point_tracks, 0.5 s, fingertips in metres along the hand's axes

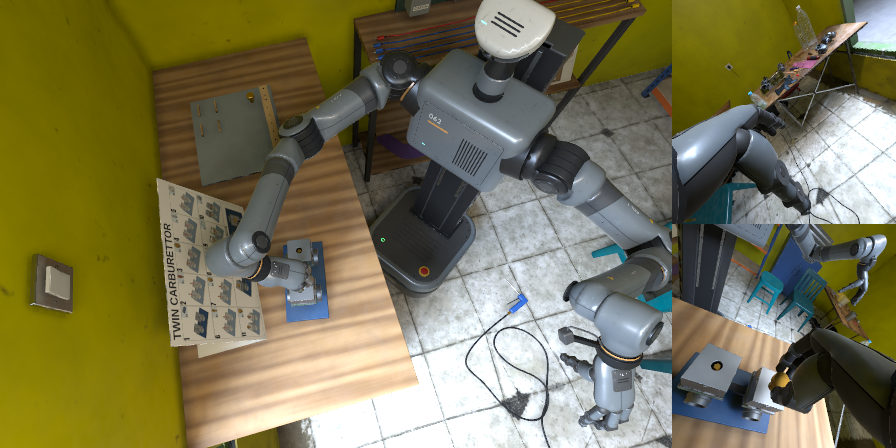R -100 132 902, 3 38 92, 99 9 -7, 21, tips 17 27 123, 25 64 125, 6 63 125, -13 42 57. L 487 332 740, 3 39 92, -16 -91 39, 96, tips 17 13 122, 29 -106 123, 6 -107 125, -18 -107 121. Base. Camera 1064, -3 -39 -92
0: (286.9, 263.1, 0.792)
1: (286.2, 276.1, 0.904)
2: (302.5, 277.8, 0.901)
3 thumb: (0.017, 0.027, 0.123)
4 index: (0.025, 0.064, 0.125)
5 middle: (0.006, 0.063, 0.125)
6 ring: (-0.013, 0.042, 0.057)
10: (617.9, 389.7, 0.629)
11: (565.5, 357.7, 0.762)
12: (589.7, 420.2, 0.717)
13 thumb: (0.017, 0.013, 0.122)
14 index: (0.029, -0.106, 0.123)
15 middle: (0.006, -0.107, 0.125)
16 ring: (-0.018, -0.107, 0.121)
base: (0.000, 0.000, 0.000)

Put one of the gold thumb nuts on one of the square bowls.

0: (292.5, 270.5, 0.801)
1: (293.9, 283.0, 0.913)
2: (304.3, 283.8, 0.911)
3 thumb: (0.018, 0.037, 0.121)
4 index: (0.025, 0.058, 0.123)
5 middle: (0.006, 0.058, 0.123)
6 ring: (-0.013, 0.041, 0.058)
10: (617.7, 389.5, 0.629)
11: (565.3, 357.5, 0.762)
12: (589.4, 419.9, 0.717)
